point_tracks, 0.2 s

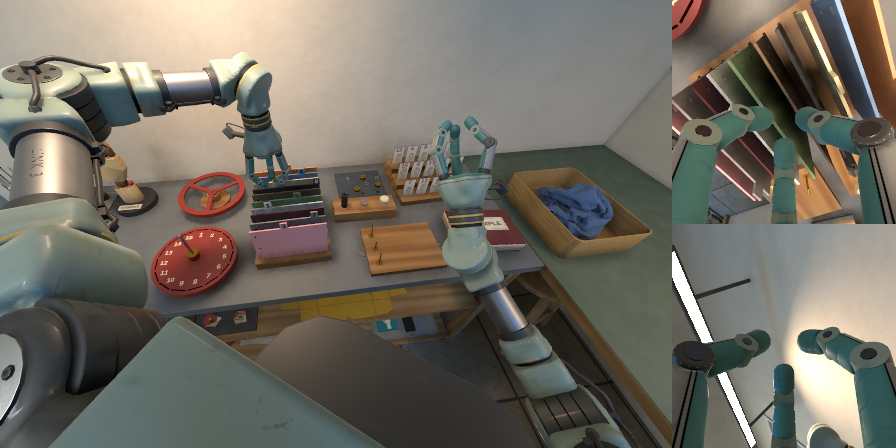R 227 -178 484, -10 -100 0, -69 6 72, 26, tips 0 -21 147, 18 10 146, -18 10 146. L -168 -116 673, 0 66 75, -15 -74 65, 22, tips 0 19 146, 16 -10 147, -17 -9 147. Base. Head 28 48. Camera 624, 0 -66 -75
0: (462.3, 191.7, 0.485)
1: (469.3, 123.8, 0.468)
2: (444.2, 131.8, 0.501)
3: (0.000, -0.021, 0.147)
4: (0.018, 0.010, 0.146)
5: (-0.018, 0.010, 0.146)
10: (260.2, 136.5, 0.582)
11: (270.5, 173.5, 0.686)
12: (270.4, 183.7, 0.659)
13: (0.000, 0.019, 0.146)
14: (0.016, -0.010, 0.147)
15: (-0.017, -0.009, 0.147)
base: (0.000, 0.000, 0.000)
head: (0.483, 0.844)

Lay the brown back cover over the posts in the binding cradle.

0: (452.9, 220.2, 0.529)
1: (458.8, 158.8, 0.502)
2: (437.9, 163.5, 0.540)
10: (260.2, 136.5, 0.583)
11: (270.5, 173.5, 0.687)
12: (270.4, 183.7, 0.659)
head: (0.481, 0.844)
